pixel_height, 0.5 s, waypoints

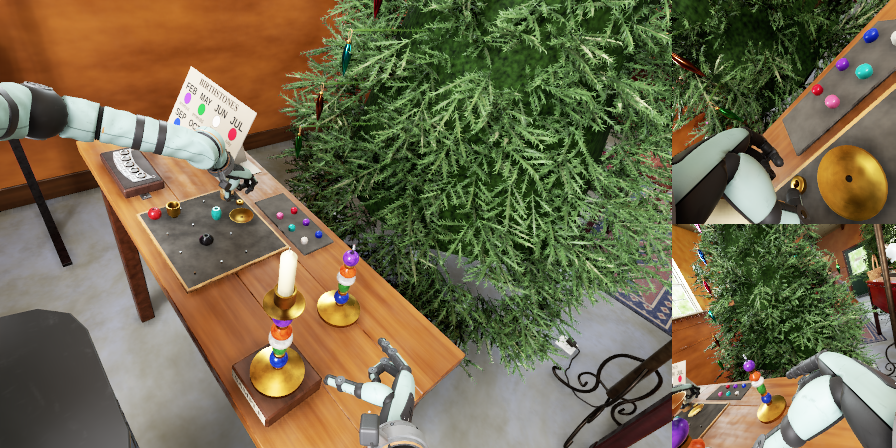R 105 478 282, -59 37 71, 77 0 64, 61, tips 13 -11 103, 13 89 104, 5 36 63. L -159 627 811, -6 100 4, -66 -1 -75, 18, tips 14 -18 90, 14 -61 91, 5 -37 62. Base. Camera 662, 10 64 76, 99 -15 0

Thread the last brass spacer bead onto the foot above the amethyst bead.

R358360184500500500501t500500500i501500500m500500500 L238195032501499500501t499500500i500500500m500500500 B500500500
